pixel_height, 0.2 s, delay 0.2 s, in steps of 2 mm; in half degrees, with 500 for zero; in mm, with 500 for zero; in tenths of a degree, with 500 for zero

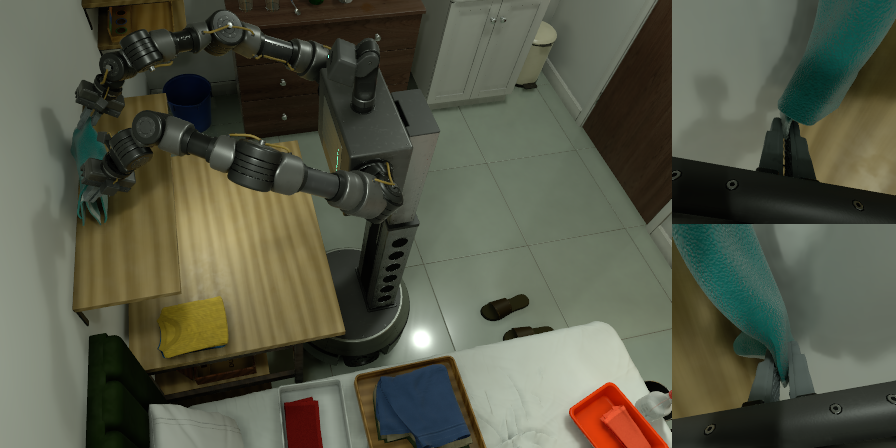R -626 1075 1035, -59 75 -30, -74 -65 -19, 10. L -550 1074 798, -66 75 -9, 70 65 30, 4. Base. Camera 2429, 4 82 56, 100 -5 0

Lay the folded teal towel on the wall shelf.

R094129667500501503496 L100199667499500503498 B500500500
